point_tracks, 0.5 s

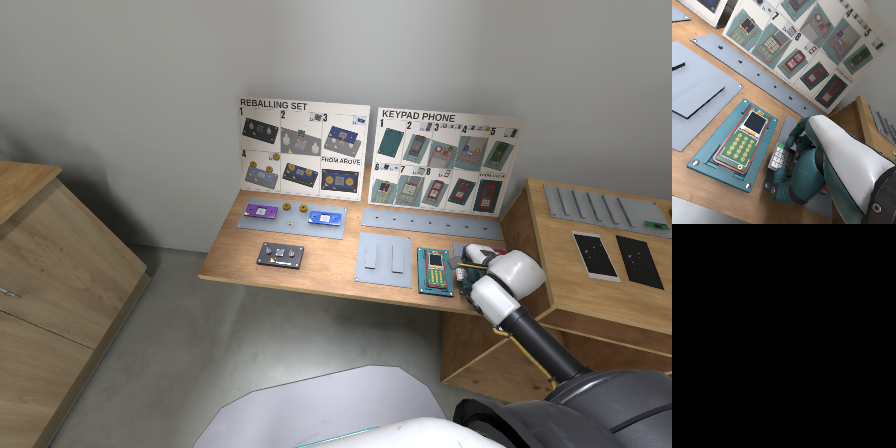R 335 131 745, -3 62 79, 20 -77 61, 21, tips 17 22 107, 17 71 107, 6 44 66, -10 42 58, -22 41 53. Base. Camera 701, 0 -63 -78
0: (482.4, 247.7, 0.650)
1: (463.0, 279.8, 0.732)
2: (461.8, 266.1, 0.757)
3: (0.017, 0.022, 0.107)
4: (0.017, 0.071, 0.107)
5: (0.006, 0.044, 0.066)
6: (-0.010, 0.042, 0.058)
7: (-0.022, 0.041, 0.053)
base: (0.000, 0.000, 0.000)

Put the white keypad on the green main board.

0: (455.2, 249.0, 0.662)
1: (437.0, 277.7, 0.748)
2: (436.6, 269.2, 0.764)
3: (0.016, 0.024, 0.105)
4: (0.017, 0.067, 0.107)
6: (-0.010, 0.042, 0.059)
7: (-0.021, 0.041, 0.053)
